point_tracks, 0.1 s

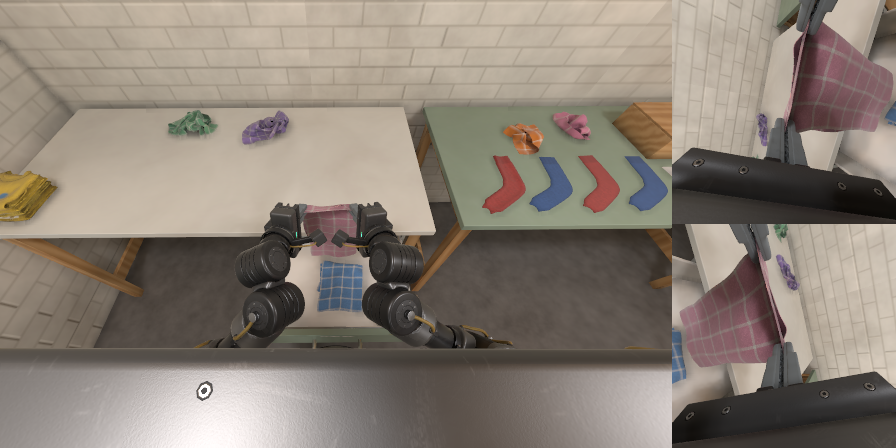R 46 -35 619, -29 -51 81, 1 -85 -53, 2. L -84 -35 619, 22 -51 83, 0 85 53, 2. Base. Head 0 57. Camera 1528, 0 -54 -84
0: (373.9, 235.4, 0.522)
1: (353.3, 212.7, 0.625)
2: (353.8, 204.8, 0.613)
10: (281.9, 236.0, 0.519)
11: (301.4, 212.9, 0.624)
12: (300.7, 205.0, 0.613)
base: (0.000, 0.000, 0.000)
head: (0.002, 0.999)

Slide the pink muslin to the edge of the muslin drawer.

0: (369.7, 228.9, 0.517)
1: (349.1, 205.8, 0.617)
2: (349.4, 198.5, 0.606)
10: (277.3, 230.1, 0.513)
11: (296.2, 206.3, 0.618)
12: (295.4, 198.6, 0.606)
